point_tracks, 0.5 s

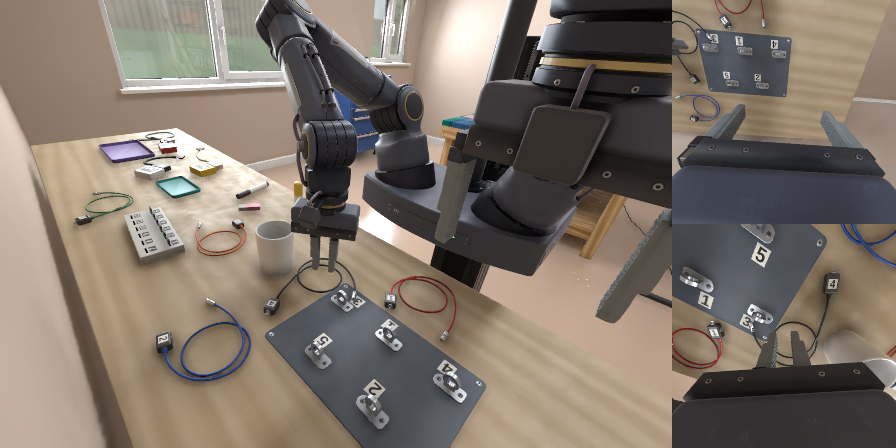R -23 74 562, -6 86 50, -98 -14 13, 19. L 142 27 234, -5 86 51, 69 40 -60, 110. Base. Camera 426, 5 -86 -51
0: (325.5, 205.2, 0.502)
1: (333.1, 263.9, 0.560)
2: (312.8, 260.7, 0.564)
10: (591.7, 90.2, 0.173)
11: (622.9, 303.7, 0.195)
12: (441.6, 223.8, 0.273)
base: (0.000, 0.000, 0.000)

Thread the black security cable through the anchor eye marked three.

0: (361.4, 199.2, 0.533)
1: (364.4, 253.6, 0.596)
2: (346.4, 253.7, 0.592)
10: (591.6, 90.2, 0.173)
11: (623.0, 303.8, 0.194)
12: (441.6, 223.9, 0.273)
